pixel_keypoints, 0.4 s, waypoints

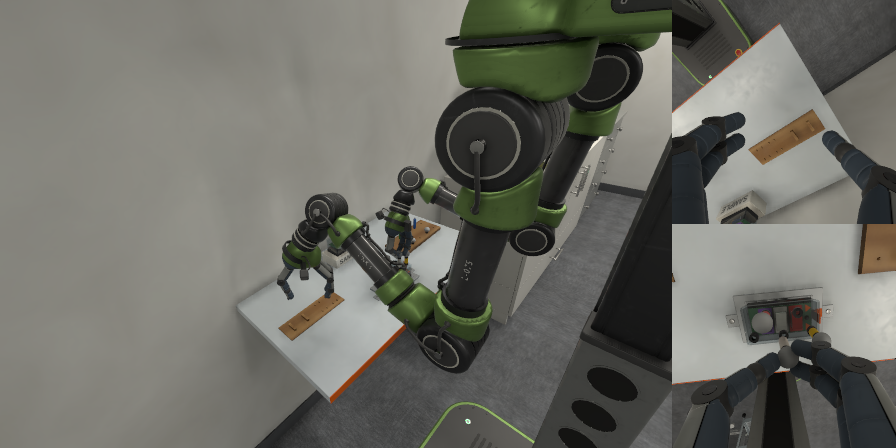R 200 91 1026, 14 83 54, 71 -46 53, 8, tips 0 -11 143, 12 15 146, -12 13 145. L -68 169 805, 10 85 51, -99 12 -1, 76, tips 0 47 145, 12 -46 147, -12 -46 147. Base. Camera 1611, -9 -85 -51

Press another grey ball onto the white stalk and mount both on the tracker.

R559497495560545504563540498t500520490i500480491m500482493 L465542500451603500492596500t500501500i500499500m500500500 B500500500
